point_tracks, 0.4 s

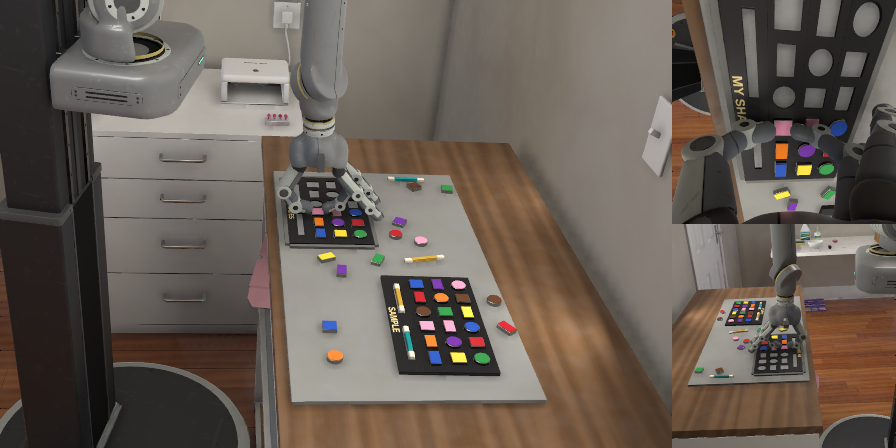R -36 -26 1741, -2 85 52, 100 -3 9, 17, tips 0 -22 158, 30 116 164, 0 18 161, -30 115 165. Base. Camera 899, 8 -85 -52
0: (317.4, 155.8, 1.678)
1: (307.8, 210.1, 1.740)
2: (326.3, 209.5, 1.743)
3: (0.000, -0.022, 0.158)
4: (0.030, 0.116, 0.164)
5: (0.000, 0.018, 0.161)
6: (-0.030, 0.115, 0.165)
base: (0.000, 0.000, 0.000)

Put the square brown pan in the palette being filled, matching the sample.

0: (321.1, 148.0, 1.674)
1: (308.5, 203.0, 1.734)
2: (331.9, 202.2, 1.739)
3: (0.000, -0.026, 0.158)
4: (0.030, 0.122, 0.159)
5: (0.000, 0.024, 0.161)
6: (-0.030, 0.122, 0.159)
